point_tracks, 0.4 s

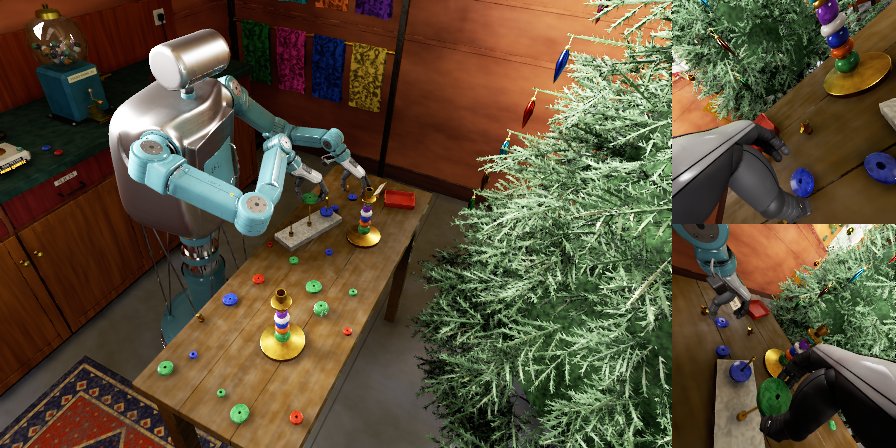R -89 -93 1439, -6 77 64, 100 6 2, 50, tips 15 14 124, 24 80 125, 6 78 125. L 70 -135 1674, -6 76 65, -95 -23 19, 62, tips 15 -8 124, 24 -85 125, 6 -85 125. Base. Camera 1010, 6 -76 -64
0: (310.0, 166.1, 1.362)
1: (299.0, 195.2, 1.439)
2: (319.4, 196.5, 1.440)
3: (0.015, 0.014, 0.124)
4: (0.024, 0.080, 0.125)
5: (0.006, 0.078, 0.125)
10: (355.4, 163.6, 1.596)
11: (342.8, 187.0, 1.681)
12: (362.6, 191.5, 1.666)
13: (0.015, -0.008, 0.124)
14: (0.024, -0.085, 0.125)
15: (0.006, -0.085, 0.125)
base: (0.000, 0.000, 0.000)

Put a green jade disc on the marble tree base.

0: (309.8, 170.9, 1.374)
1: (301.1, 199.7, 1.450)
2: (317.0, 200.7, 1.451)
3: (0.016, 0.021, 0.124)
4: (0.023, 0.077, 0.125)
5: (0.006, 0.074, 0.124)
10: (355.3, 163.5, 1.596)
11: (342.8, 187.0, 1.681)
12: (362.6, 191.4, 1.666)
15: (0.006, -0.086, 0.125)
